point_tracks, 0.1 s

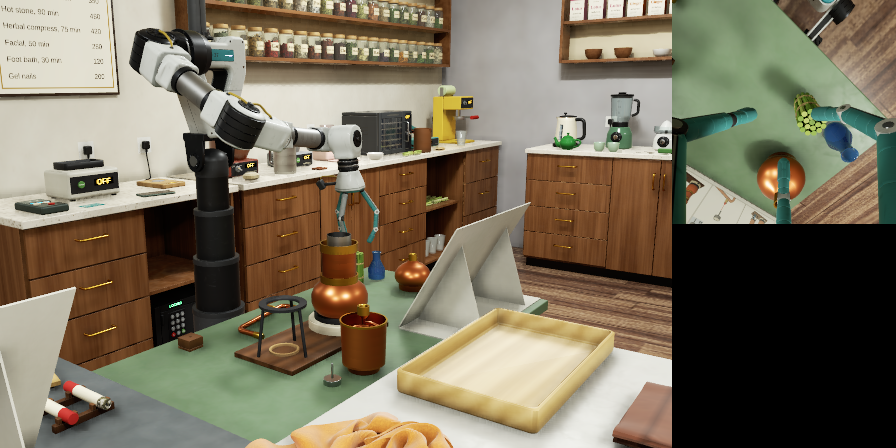R 53 48 1889, 9 98 20, 44 -22 87, 70, tips 0 -41 199, 36 21 199, -36 21 199. Base. Camera 1292, -1 -98 -20
0: (350.0, 198.4, 1.864)
1: (346.6, 243.5, 1.849)
2: (359.9, 235.9, 1.928)
3: (0.000, -0.041, 0.199)
4: (0.036, 0.021, 0.199)
5: (-0.036, 0.021, 0.199)
base: (0.000, 0.000, 0.000)

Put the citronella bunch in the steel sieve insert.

0: (352.0, 203.1, 1.909)
1: (349.8, 247.3, 1.893)
2: (360.5, 239.4, 1.975)
3: (0.000, -0.042, 0.199)
5: (-0.037, 0.021, 0.199)
